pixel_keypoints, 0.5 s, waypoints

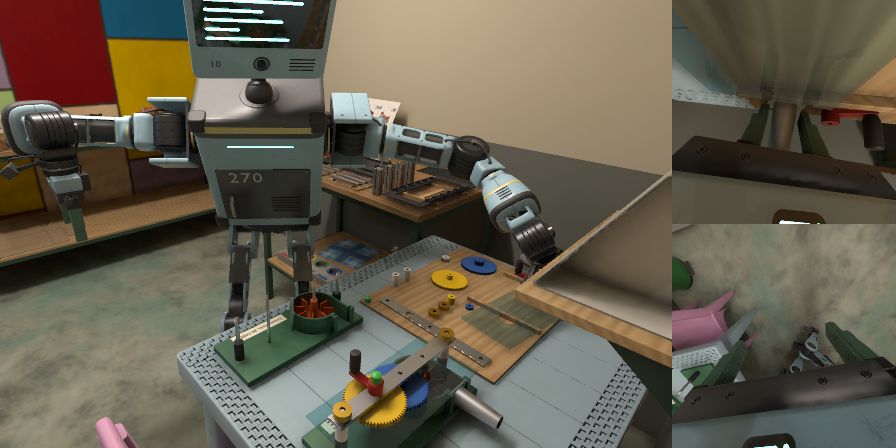R -568 5 900, -2 92 39, -65 -31 69, 110. L 575 154 1076, 58 57 58, -46 -36 81, 41. Base. Camera 1308, 2 -92 -40

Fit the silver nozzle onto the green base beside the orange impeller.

R227422500 L704558502707582502728599502 B500500500
